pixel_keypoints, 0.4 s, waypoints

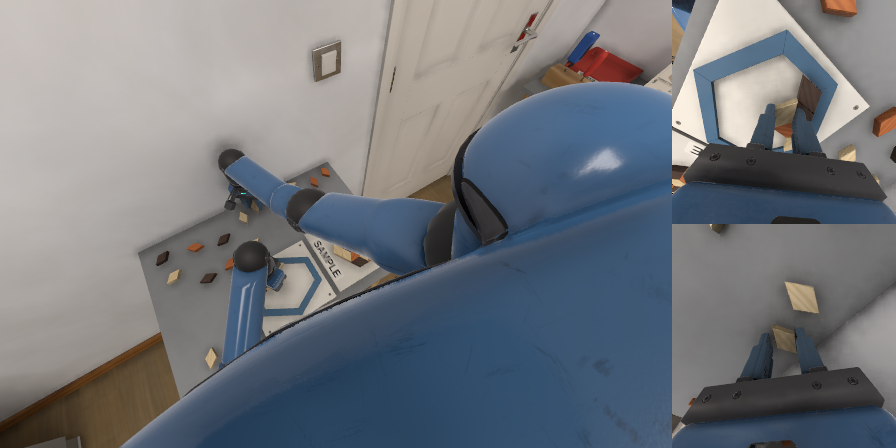R -290 -68 922, 0 46 89, -100 -9 4, 35. L -187 178 775, 0 46 89, -89 -41 22, 26. Base. Camera 809, 0 -46 -89

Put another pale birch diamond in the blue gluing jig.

R408439496424470497412469496 L427568498429579500446593496 B500500500
